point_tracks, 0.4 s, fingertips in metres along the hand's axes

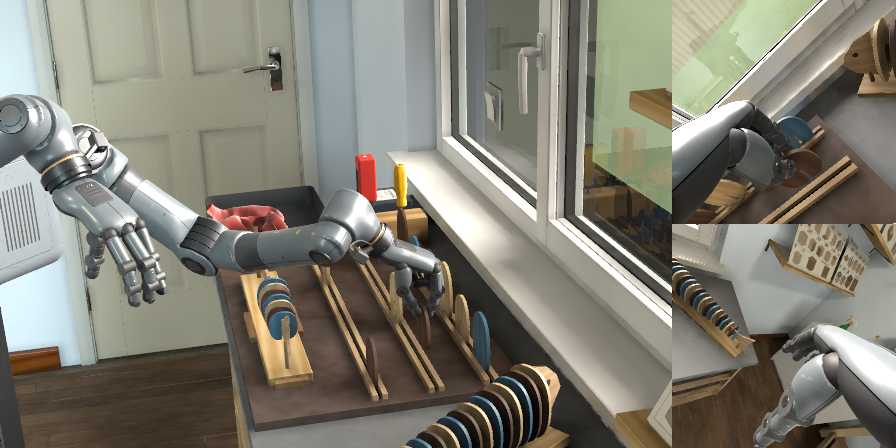R -276 71 1360, 5 94 34, 79 17 -58, 96, tips 17 -13 122, 29 106 123, 6 107 125, -18 107 121. L 153 147 1836, 16 91 37, -98 19 -4, 1, tips 17 -36 123, 24 -54 124, 6 -52 125, -13 -40 66. Base. Camera 1727, -5 -94 -34
0: (109.8, 189.6, 1.319)
1: (91.8, 268.9, 1.394)
2: (152.5, 287.0, 1.326)
3 thumb: (0.017, -0.013, 0.122)
4 index: (0.029, 0.106, 0.123)
5 middle: (0.006, 0.107, 0.125)
6 ring: (-0.018, 0.107, 0.121)
10: (413.4, 244.7, 1.792)
11: (416.9, 308.2, 1.836)
12: (428.4, 305.9, 1.837)
13 thumb: (0.017, -0.036, 0.123)
14 index: (0.024, -0.054, 0.124)
15 middle: (0.006, -0.052, 0.125)
16 ring: (-0.013, -0.040, 0.066)
base: (0.000, 0.000, 0.000)

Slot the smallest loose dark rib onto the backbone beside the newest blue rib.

0: (109.4, 189.1, 1.319)
1: (91.6, 268.5, 1.394)
2: (152.2, 286.5, 1.327)
10: (374.0, 191.6, 1.811)
11: (378.9, 256.2, 1.853)
12: (389.9, 255.4, 1.848)
13 thumb: (0.022, -0.072, 0.104)
14 index: (0.023, -0.036, 0.115)
15 middle: (0.006, -0.034, 0.113)
16 ring: (-0.013, -0.040, 0.062)
